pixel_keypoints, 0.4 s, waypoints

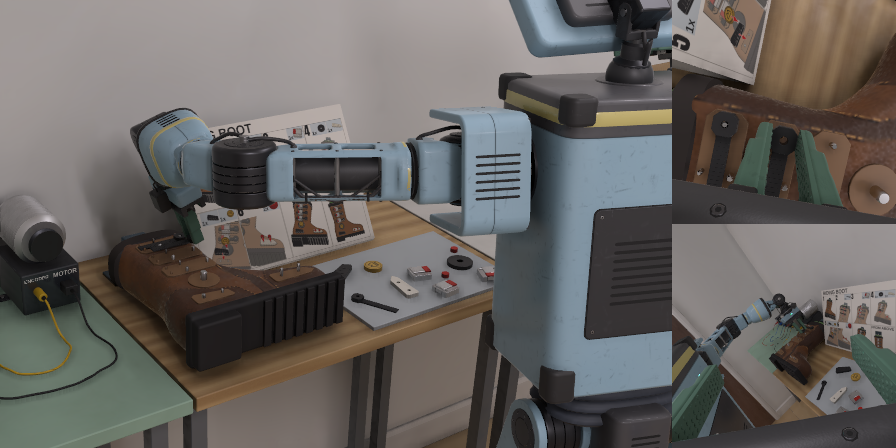R 553 -328 1939, -99 8 -12, -13 -8 99, 110. L -262 17 1904, 22 79 57, 58 36 -73, 21. Base. Camera 978, 5 -91 -42

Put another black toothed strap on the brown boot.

R852231500 L337439502360523504353514501
